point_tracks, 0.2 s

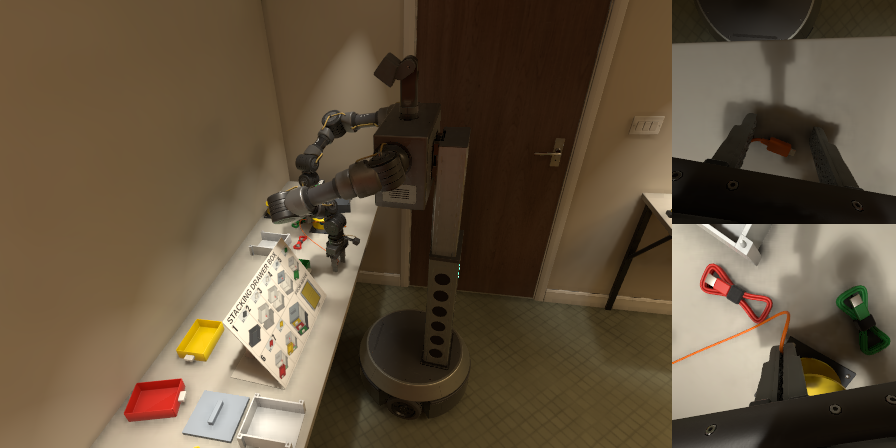R -133 -19 1868, -5 87 48, -48 -44 75, 2. L 14 173 1669, 8 83 55, -48 51 -71, 58. Base. Camera 1068, -8 -84 -54
0: (307.7, 196.4, 1.810)
1: (308.2, 220.1, 1.859)
2: (306.3, 218.1, 1.876)
10: (335.9, 240.8, 1.603)
11: (333.7, 268.9, 1.641)
12: (342.4, 258.2, 1.696)
base: (0.000, 0.000, 0.000)

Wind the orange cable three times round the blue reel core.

0: (307.7, 196.4, 1.810)
1: (309.7, 221.6, 1.847)
2: (304.8, 216.6, 1.888)
10: (335.6, 237.6, 1.595)
11: (333.4, 266.0, 1.632)
12: (342.1, 255.3, 1.688)
